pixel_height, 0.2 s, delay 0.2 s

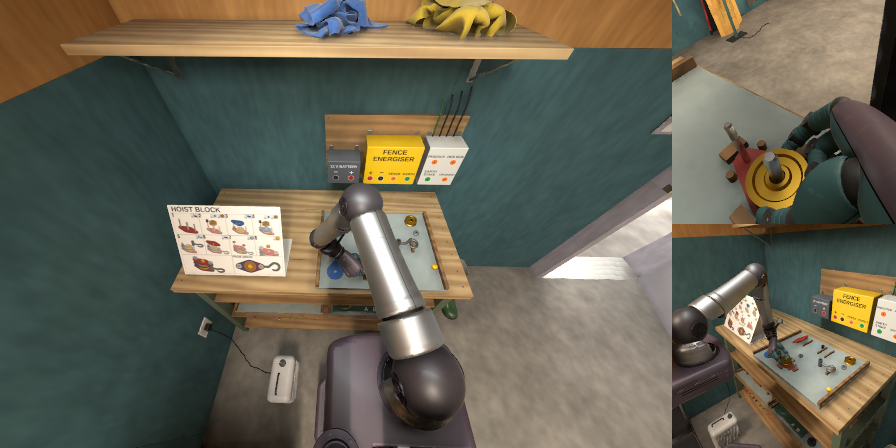R 129 816 442, 66 69 29, 38 2 -93, 34, tips 14 14 125, 14 80 125, 6 45 63, -10 43 56, -22 42 50. Base. Camera 864, 0 78 63, 100 0 0

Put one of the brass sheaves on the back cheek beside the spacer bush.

R366266043500500500485t503525495i503477496m500500500r500499500l500500500 B500500500
